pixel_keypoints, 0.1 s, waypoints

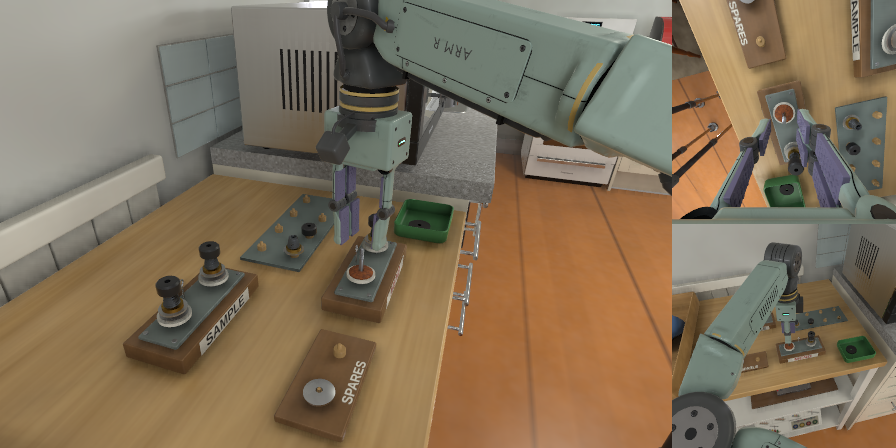R 34 7 539, -1 88 48, -84 -26 47, 33. Camera 369, 1 -88 -48

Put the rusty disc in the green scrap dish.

R530396524544539521508521520
